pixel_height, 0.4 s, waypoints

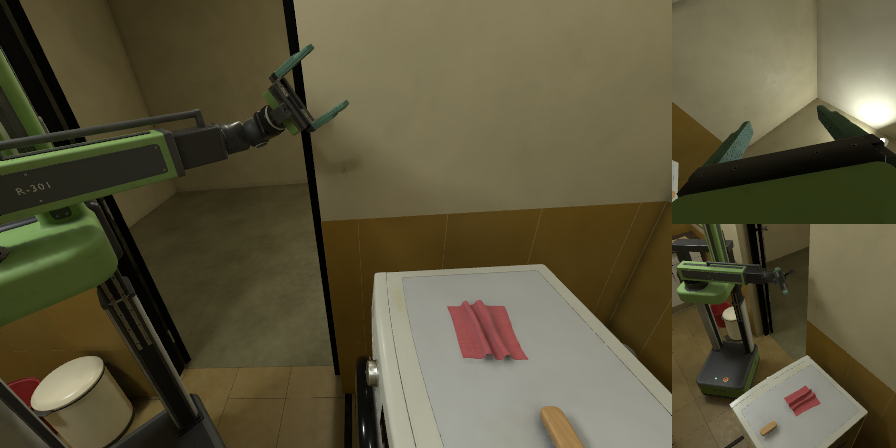R -25 28 665, 76 -44 -49, -50 -87 1, 110. Camera 688, -4 47 88, 100 9 0

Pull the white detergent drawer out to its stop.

R329133553501500501500
